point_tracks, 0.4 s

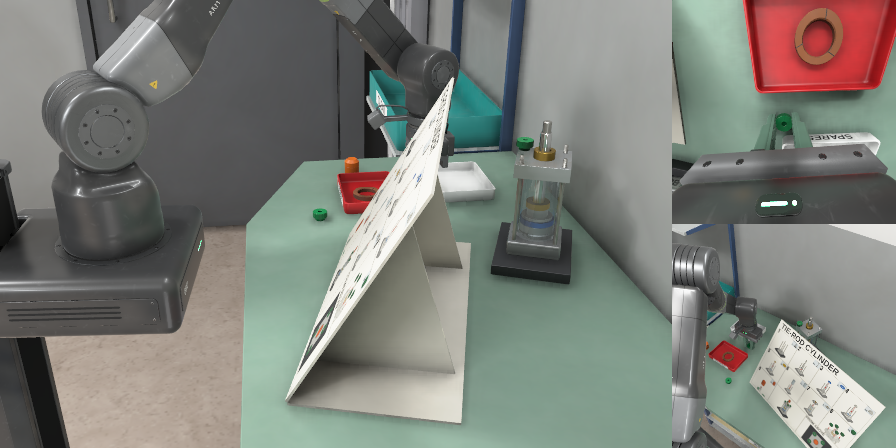R 155 -49 1278, 2 90 44, -15 -43 89, 21. Base. Camera 531, -2 -90 -44
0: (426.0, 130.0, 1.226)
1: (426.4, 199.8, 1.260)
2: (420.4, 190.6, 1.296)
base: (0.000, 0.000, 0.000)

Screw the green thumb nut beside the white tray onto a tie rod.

0: (429.7, 102.7, 1.200)
1: (429.0, 172.4, 1.244)
2: (424.8, 168.3, 1.261)
